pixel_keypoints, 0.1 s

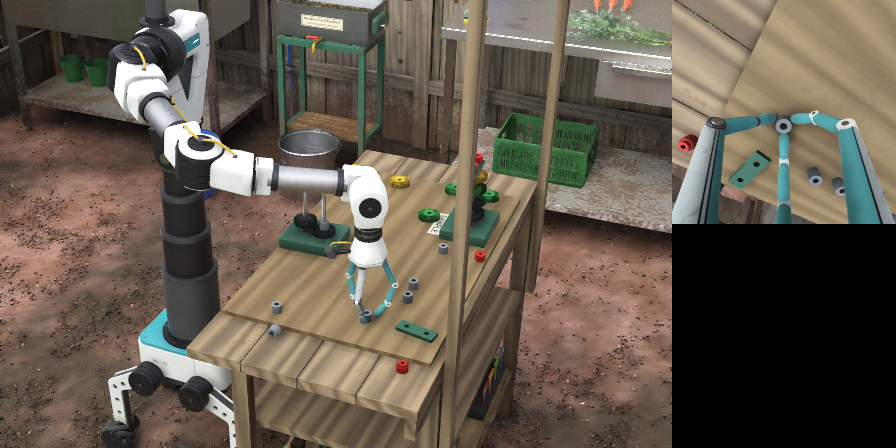R 69 200 2150, 0 86 51, 36 -48 80, 28, tips 0 -21 199, 16 10 198, -17 10 198. Base. Camera 1290, 0 -86 -51

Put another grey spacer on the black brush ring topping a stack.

R531565500527640501533624499t500503501i498499501m502499501 B500500500
